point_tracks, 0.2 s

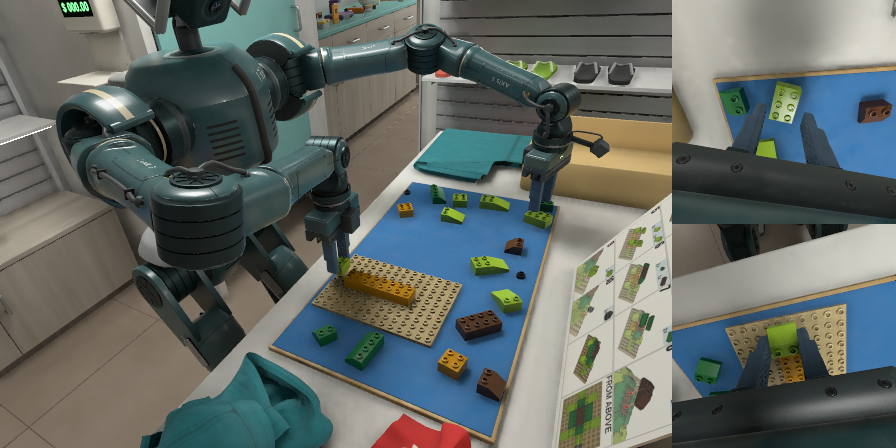R 4 67 796, 10 85 52, 50 -50 71, 30. L 430 -49 905, 10 84 53, -73 42 -53, 40. Base. Camera 543, -9 -84 -53
0: (330.7, 202.9, 0.733)
1: (330.4, 267.1, 0.778)
2: (343.9, 252.0, 0.814)
10: (549.1, 146.5, 0.840)
11: (532.4, 205.6, 0.888)
12: (546.1, 194.3, 0.921)
base: (0.000, 0.000, 0.000)

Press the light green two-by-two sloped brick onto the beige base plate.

0: (330.7, 203.3, 0.734)
1: (334.2, 262.8, 0.790)
2: (339.9, 256.6, 0.804)
10: (549.0, 146.3, 0.840)
11: (532.3, 205.4, 0.888)
12: (546.1, 194.1, 0.921)
